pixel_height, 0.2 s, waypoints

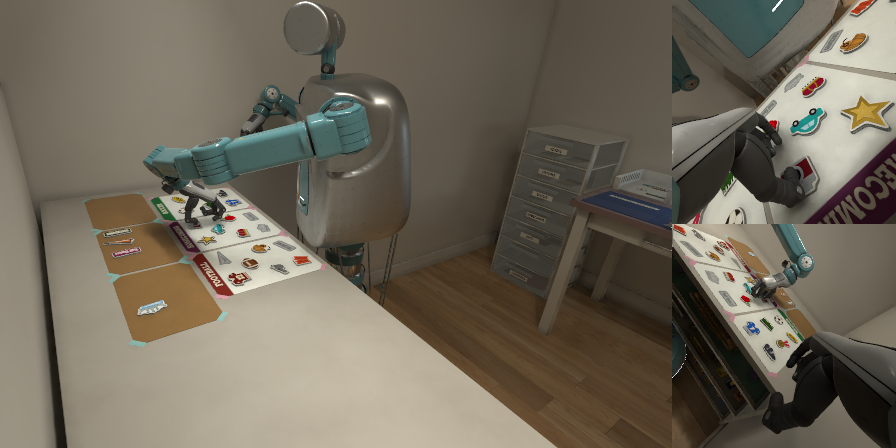R -288 403 1495, 0 100 0, -63 0 -78, 28, tips 16 17 106, 16 77 108, 6 43 74. L -360 531 1115, -1 100 0, -87 -1 -50, 25, tips 16 -19 106, 16 -75 108, 6 -44 74. Base. Camera 535, 3 41 91, 100 -7 0

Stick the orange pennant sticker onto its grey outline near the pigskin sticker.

R251150132500500500499t500500500i500500500m500500500 L200219018500489500494t500495499i501505498m500500497 B500500500
